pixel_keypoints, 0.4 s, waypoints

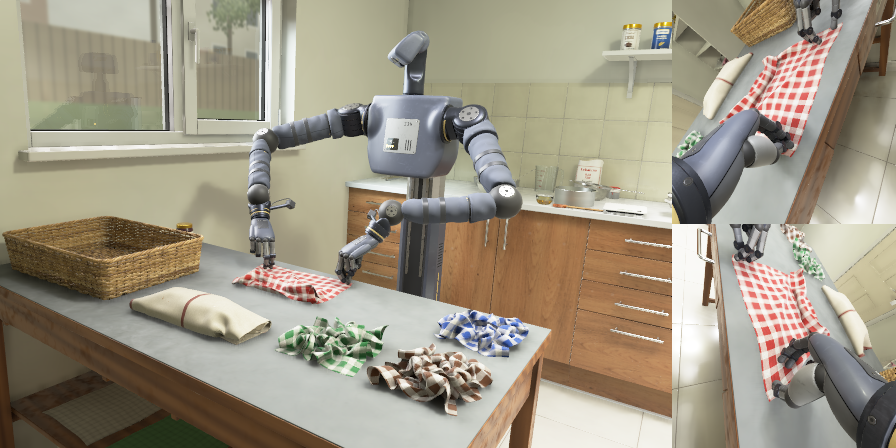R -214 120 1575, -4 98 19, 27 20 -94, 29, tips 16 29 123, 24 73 125, 6 72 125, -9 40 65, -21 39 58. L 42 158 1446, -5 98 21, 95 -2 30, 0, tips 14 -57 120, 23 -54 124, 5 -59 123, -10 -43 56, -22 -42 51. Base. Camera 463, 4 -98 -21

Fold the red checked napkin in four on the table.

R431499499429552505432561492t498484501i500505501m500506501r500500501l500500501 L515520500517581500511581500t506476485i497515493m500511494r500500500l501501501
